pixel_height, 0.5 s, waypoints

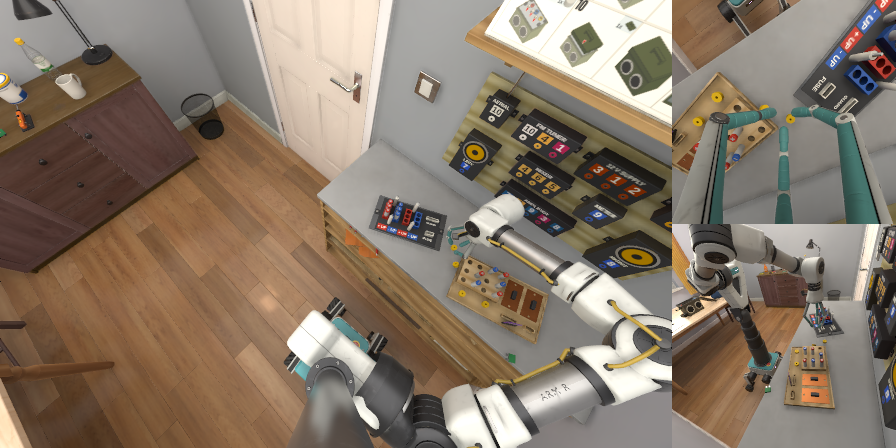R 435 921 315, 0 100 2, 22 -2 98, 27, tips 0 -20 200, 17 10 200, -17 10 200. Base. Camera 1045, 0 92 40, 100 0 0

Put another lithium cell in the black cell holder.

R484268106499489501499t500500500i499500500m500500500 B500500500
